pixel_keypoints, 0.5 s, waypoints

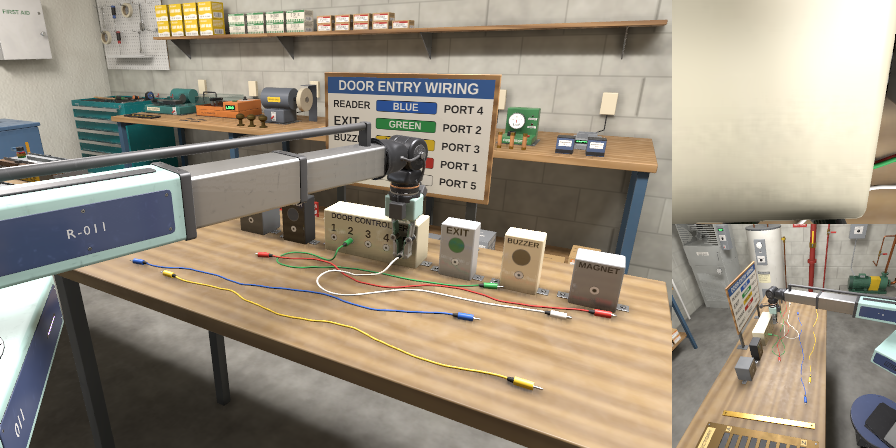R 153 61 1092, 1 94 35, 86 16 -48, 11. Base. Camera 1345, -1 -94 -35

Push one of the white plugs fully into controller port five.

R567464500556535503574541497 B500500500
